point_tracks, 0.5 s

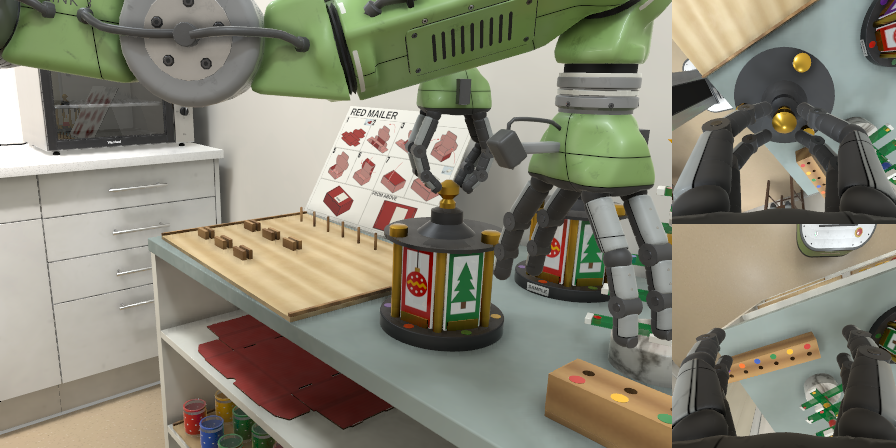R 200 56 497, -1 97 25, -34 -24 91, 126, tips 18 -74 147, 18 74 147, -18 74 147, -18 -74 147. L 153 -60 801, -1 97 25, 100 -1 9, 27, tips 18 22 147, 18 -21 147, -18 -22 147, -18 22 147. Base. Camera 353, 1 -97 -25
0: (589.4, 147.3, 0.467)
1: (643.4, 323.7, 0.431)
2: (518.4, 263.5, 0.563)
3: (0.018, -0.074, 0.147)
4: (0.018, 0.074, 0.147)
5: (-0.018, 0.074, 0.147)
6: (-0.018, -0.074, 0.147)
10: (453.0, 88.5, 0.771)
11: (464.5, 178.9, 0.803)
12: (430.5, 179.1, 0.799)
13: (0.018, 0.022, 0.147)
14: (0.018, -0.021, 0.147)
15: (-0.018, -0.022, 0.147)
16: (-0.018, 0.022, 0.147)
base: (0.000, 0.000, 0.000)

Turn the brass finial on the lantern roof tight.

0: (588.9, 147.0, 0.467)
1: (643.1, 323.3, 0.430)
2: (518.1, 263.4, 0.563)
10: (434.3, 51.4, 0.793)
11: (445.6, 140.6, 0.826)
12: (413.9, 140.9, 0.820)
13: (0.019, 0.022, 0.147)
14: (0.018, -0.021, 0.146)
15: (-0.018, -0.021, 0.146)
16: (-0.018, 0.021, 0.147)
